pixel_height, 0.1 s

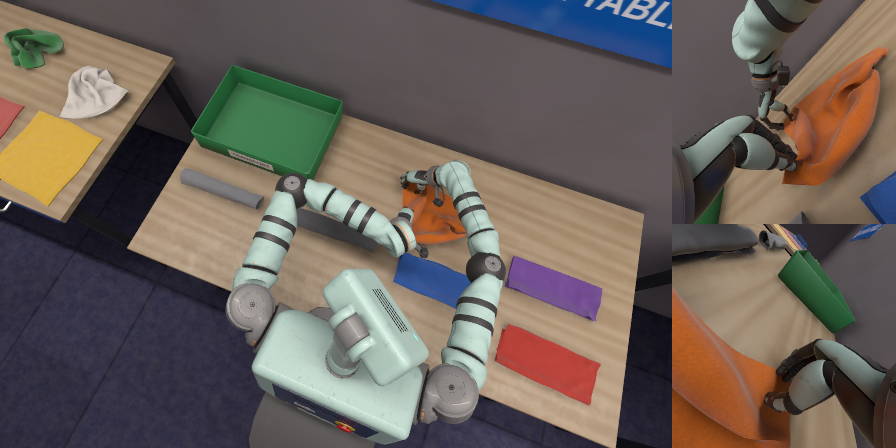R 247 1109 526, 1 100 -1, -85 1 53, 25, tips 13 21 104, 18 58 105, 4 58 105. L 196 1032 370, 2 100 5, -32 5 -95, 0, tips 11 -35 106, 18 -41 105, 2 -41 106. Base. Camera 1122, 0 94 34, 100 0 0

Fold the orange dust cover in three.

R410188011500500499493t500504500i500496500m500496500 L402224090500500500501t504477492i499513494m502508496 B500500500
